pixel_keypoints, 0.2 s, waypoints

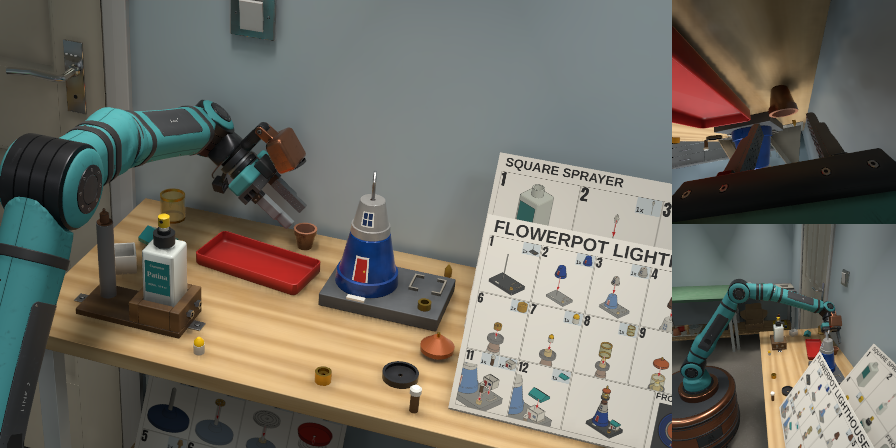R -80 -20 2082, 71 69 10, 31 -45 84, 58. Camera 1069, 5 -87 -49

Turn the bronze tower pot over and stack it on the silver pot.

R414424502
